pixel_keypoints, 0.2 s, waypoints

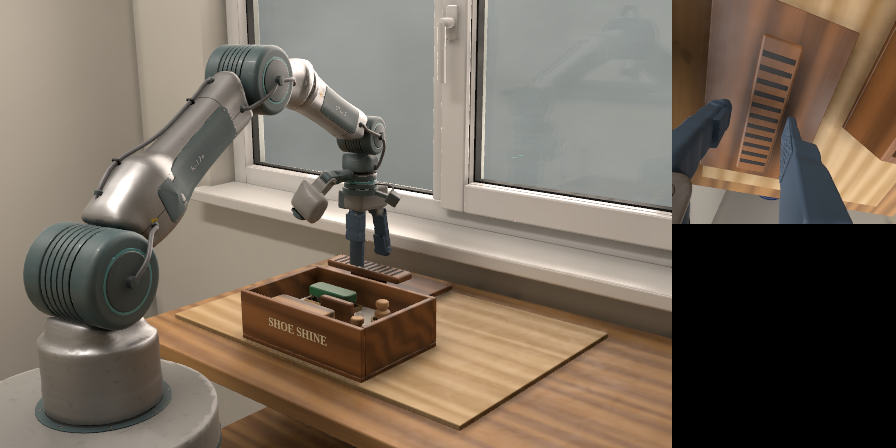R 46 70 1675, -1 97 23, -69 16 -70, 63. Base. Camera 578, -2 -97 -26

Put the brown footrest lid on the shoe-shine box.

R523486505535567504509578505 B501500499
